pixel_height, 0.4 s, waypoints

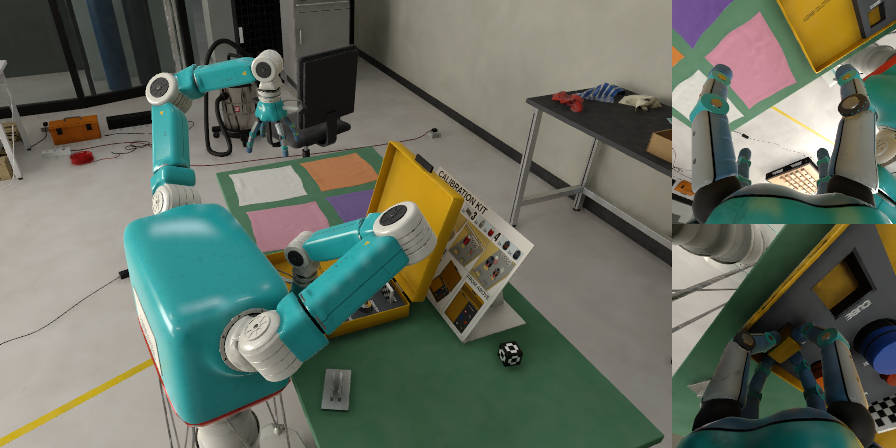R -79 901 916, 0 100 0, 93 0 36, 15, tips 0 -14 123, 20 0 123, 0 14 123, -20 0 123. L -177 595 1288, 0 100 0, 52 0 -86, 126, tips 0 73 123, 73 0 123, 0 -73 123, -73 0 123. Base. Camera 952, 0 56 83, 100 1 0

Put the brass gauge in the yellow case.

R307317051500500500501t500499500i501500500m500501500r499500500 L273142358 B500500500
